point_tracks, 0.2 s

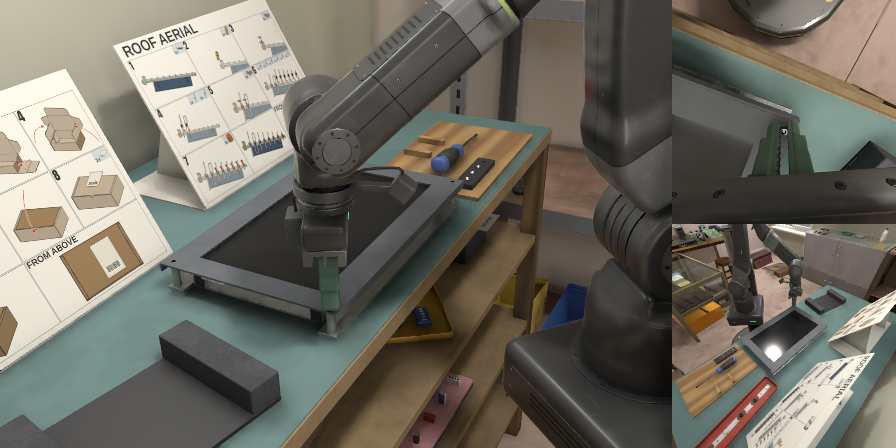R -7 85 889, 4 88 47, -4 47 -88, 7. Base. Camera 549, -4 -88 -47
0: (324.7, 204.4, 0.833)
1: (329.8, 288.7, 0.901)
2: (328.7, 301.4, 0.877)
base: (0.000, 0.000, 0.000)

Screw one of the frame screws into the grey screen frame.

0: (324.2, 204.6, 0.833)
1: (333.3, 291.0, 0.897)
2: (324.6, 299.3, 0.882)
